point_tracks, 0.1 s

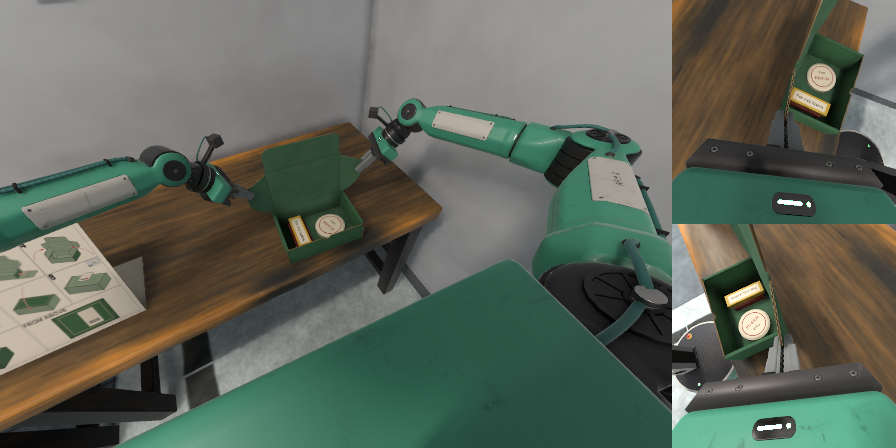R 74 -180 760, -66 53 54, -13 -78 61, 2. L -241 -82 662, 48 16 86, 64 61 -47, 2. Base. Head -24 52. Camera 1445, 0 -61 -79
0: (387.8, 138.8, 0.695)
1: (359.0, 168.3, 0.754)
2: (357.6, 163.7, 0.767)
10: (206.3, 179.3, 0.558)
11: (249.2, 195.5, 0.657)
12: (245.4, 191.0, 0.667)
base: (0.000, 0.000, 0.000)
head: (-0.417, 0.907)

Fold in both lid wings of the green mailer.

0: (389.1, 143.9, 0.681)
1: (358.5, 170.4, 0.748)
2: (358.4, 166.2, 0.760)
10: (211.6, 183.7, 0.550)
11: (251.9, 196.8, 0.655)
12: (247.3, 193.4, 0.663)
base: (0.000, 0.000, 0.001)
head: (-0.415, 0.906)
